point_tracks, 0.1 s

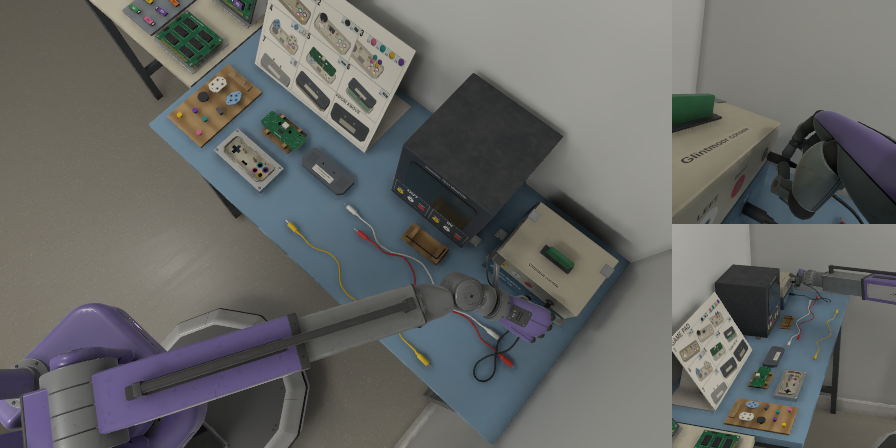R 447 191 946, 61 12 79, 68 43 -59, 0, tips 17 37 105, 19 56 103, 7 32 70, -8 29 64, -17 31 57. Base. Camera 1056, -2 -30 -95
0: (528.0, 313.5, 0.852)
1: (538.0, 308.9, 0.952)
2: (546.9, 313.9, 0.940)
3: (0.017, 0.037, 0.105)
4: (0.019, 0.056, 0.103)
5: (0.007, 0.032, 0.070)
6: (-0.008, 0.029, 0.064)
7: (-0.017, 0.031, 0.057)
base: (0.000, 0.000, 0.000)

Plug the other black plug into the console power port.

0: (529.4, 311.5, 0.853)
1: (539.2, 307.1, 0.953)
2: (548.2, 312.1, 0.941)
3: (0.021, 0.060, 0.086)
4: (0.024, 0.036, 0.085)
5: (0.007, 0.032, 0.071)
6: (-0.008, 0.029, 0.063)
